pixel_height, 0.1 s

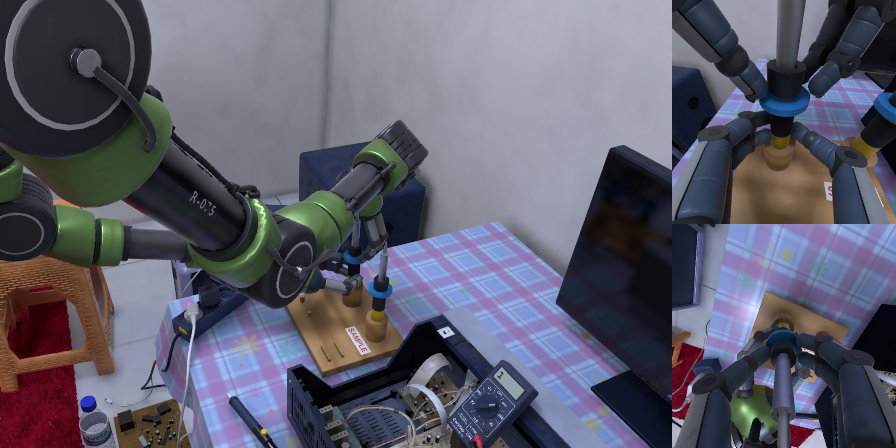R 68 649 863, 3 100 -1, 80 -3 -60, 29, tips 0 -24 146, 12 22 147, -12 23 147. L 65 709 857, 84 34 43, 46 0 -89, 16, tips 0 14 144, 12 -19 147, -12 -20 146. Base. Camera 800, 3 57 82, 100 -5 0

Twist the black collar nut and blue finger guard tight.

R354246151499445502492t500504500i500494500m500494500 L351273091500500500485t500479489i500522491m500518493 B500500500
